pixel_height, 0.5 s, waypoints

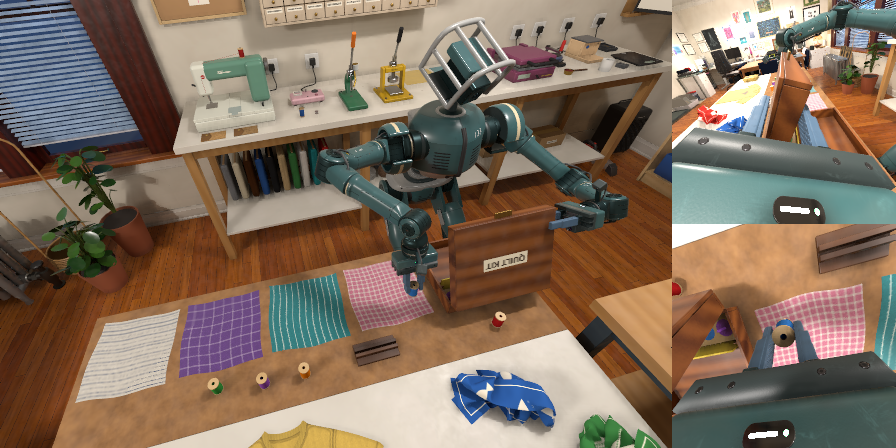R 172 747 512, 5 98 -21, -97 0 -23, 27. L 535 621 618, -97 1 -22, -20 41 89, 40. Base. Camera 864, -4 69 72, 100 6 0

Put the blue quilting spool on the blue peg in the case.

R413285117500500500495 L565235254536500509499 B500500500
